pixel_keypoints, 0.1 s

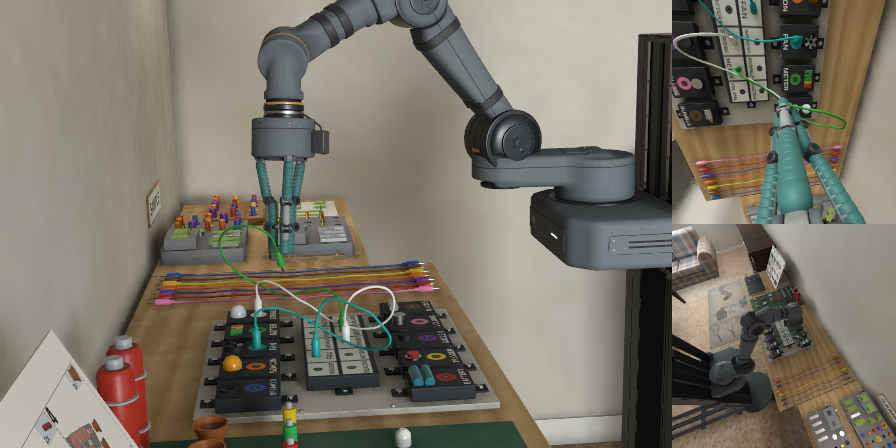R -85 33 1548, -1 100 6, -70 3 -72, 15. Camera 515, -3 -98 -21

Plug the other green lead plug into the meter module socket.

R442446499437560489428558495
